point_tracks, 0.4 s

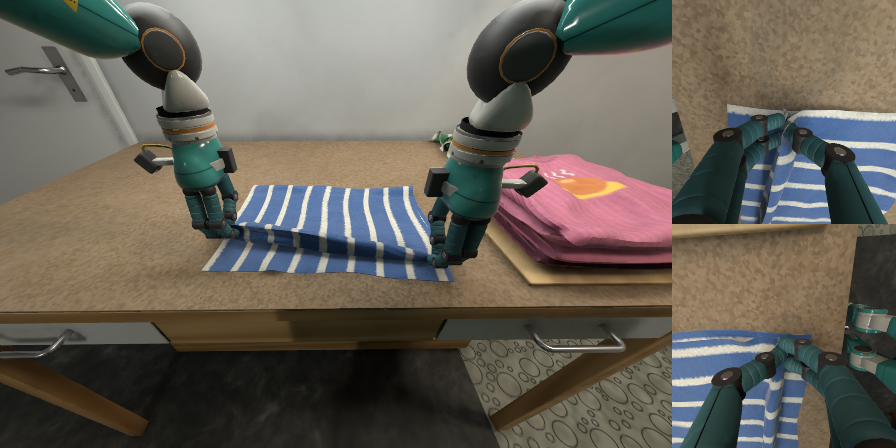R 154 44 332, 1 79 61, 1 61 -79, 0, tips 0 -6 144, 12 2 147, -12 7 144. L -181 6 375, 0 80 61, 1 -61 80, 0, tips 0 6 145, 12 -7 146, -12 -6 146. Base. Head 0 37. Camera 1060, 0 -80 -60
0: (467.4, 179.0, 0.259)
1: (436.3, 248.0, 0.340)
2: (441.4, 257.7, 0.324)
3: (0.000, -0.006, 0.144)
4: (0.012, 0.002, 0.147)
5: (-0.012, 0.007, 0.144)
10: (200.5, 157.0, 0.302)
11: (228.9, 223.2, 0.383)
12: (224.2, 230.6, 0.367)
13: (0.000, 0.006, 0.145)
14: (0.012, -0.007, 0.146)
15: (-0.012, -0.006, 0.146)
base: (0.000, 0.000, 0.000)
head: (0.001, 0.648)

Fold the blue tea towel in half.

0: (469.3, 181.2, 0.256)
1: (434.3, 244.1, 0.348)
2: (446.6, 267.7, 0.310)
3: (0.000, -0.025, 0.145)
4: (0.012, 0.024, 0.147)
5: (-0.012, 0.024, 0.147)
10: (198.5, 158.3, 0.299)
11: (233.1, 215.9, 0.400)
12: (216.0, 242.9, 0.344)
13: (0.000, 0.038, 0.146)
14: (0.012, -0.036, 0.147)
15: (-0.012, -0.034, 0.147)
head: (0.001, 0.647)
